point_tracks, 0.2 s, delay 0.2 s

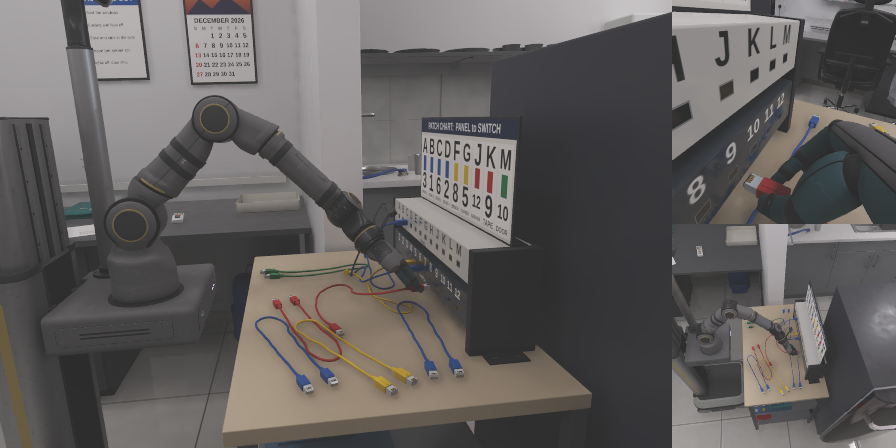R 160 122 890, 64 72 25, 12 23 -97, 4, tips 14 27 104, 13 49 106, 6 38 53. Base. Camera 394, -3 -97 -23
0: (378.3, 241.5, 0.860)
1: (413.6, 282.4, 0.902)
2: (417.2, 286.8, 0.878)
3: (0.014, 0.027, 0.104)
4: (0.013, 0.049, 0.106)
5: (0.006, 0.038, 0.053)
base: (0.000, 0.000, 0.000)

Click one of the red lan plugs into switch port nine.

0: (385.3, 239.2, 0.858)
1: (419.0, 281.4, 0.900)
2: (422.4, 284.9, 0.880)
3: (0.014, 0.034, 0.102)
4: (0.014, 0.041, 0.103)
5: (0.005, 0.038, 0.053)
